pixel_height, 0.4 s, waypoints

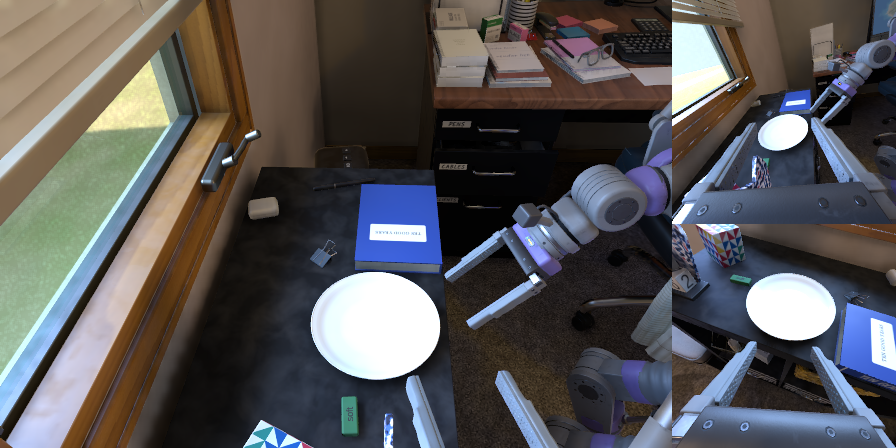R 169 578 450, -72 68 -14, -19 -1 98, 80. L 100 427 222, -14 23 96, 98 14 11, 80. Camera 632, -3 68 73, 100 5 0

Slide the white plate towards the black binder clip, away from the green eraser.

R442306024500501500500 L461388205
